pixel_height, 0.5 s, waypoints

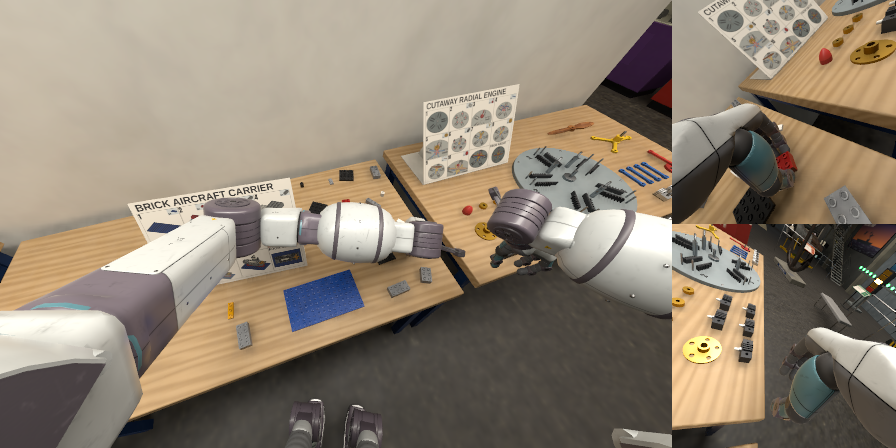R 470 588 285, 0 100 0, 99 0 -12, 43, tips 21 26 153, 30 89 154, 6 90 154. L 254 710 412, 0 100 0, -18 0 -98, 27, tips 21 -34 153, 30 -81 154, 6 -82 154. Base. Camera 734, 0 81 58, 100 0 0

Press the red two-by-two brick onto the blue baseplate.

R508263147t500500500i500500499m500499500 L408243047501496500484t503472491i499518495m500508497 B500500500
